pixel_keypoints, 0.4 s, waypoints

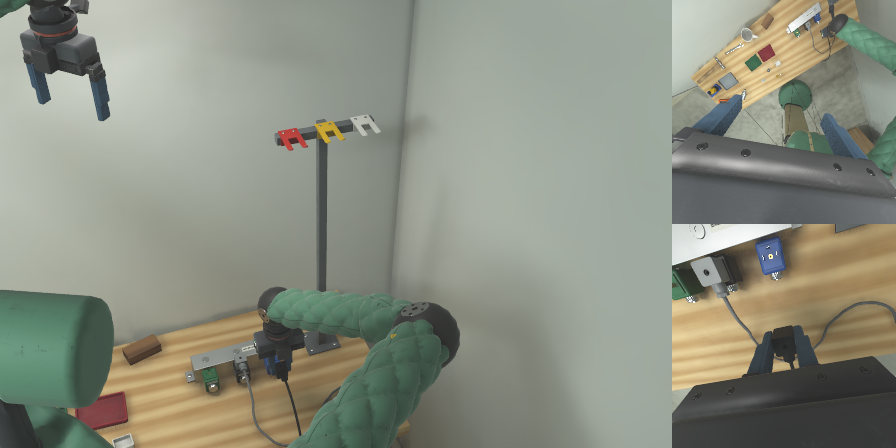R -134 345 1836, -1 77 63, 94 -21 28, 27. L -427 -196 1239, -2 77 64, 91 27 -31, 110. Camera 2298, 1 -77 -64

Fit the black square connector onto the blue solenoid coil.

R435639534433691535441688531 L222217502
